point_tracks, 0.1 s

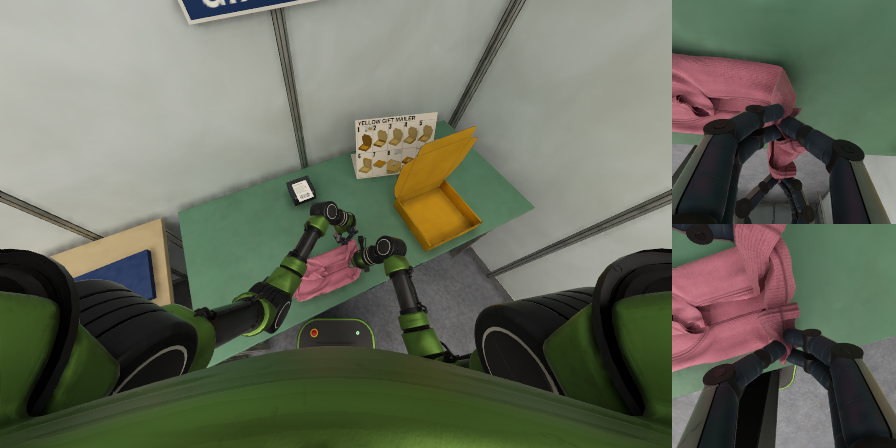R 97 161 905, -2 32 95, 98 -20 9, 0, tips 0 -6 142, 12 7 145, -12 8 145. L 46 66 953, 10 60 79, 90 -39 18, 0, tips 0 5 141, 12 -8 145, -12 -8 144. Base. Head 0 62. Camera 993, 0 -47 -88
0: (363.3, 257.8, 0.791)
1: (356.6, 263.5, 0.904)
2: (361.4, 262.4, 0.906)
3: (0.000, -0.006, 0.142)
4: (0.012, 0.007, 0.145)
5: (-0.012, 0.008, 0.145)
10: (343.9, 221.5, 0.858)
11: (347.9, 237.7, 0.955)
12: (343.7, 239.5, 0.951)
13: (0.000, 0.005, 0.141)
14: (0.012, -0.008, 0.145)
15: (-0.012, -0.008, 0.144)
base: (0.000, 0.000, 0.000)
head: (-0.001, 1.081)

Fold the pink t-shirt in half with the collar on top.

0: (360.7, 258.5, 0.780)
1: (354.5, 264.0, 0.893)
2: (359.3, 262.9, 0.895)
3: (0.000, 0.011, 0.133)
4: (0.012, -0.007, 0.138)
5: (-0.012, -0.006, 0.138)
10: (341.0, 221.2, 0.848)
11: (345.5, 237.5, 0.945)
12: (341.2, 239.4, 0.942)
13: (0.000, -0.010, 0.133)
14: (0.012, 0.006, 0.138)
15: (-0.012, 0.005, 0.138)
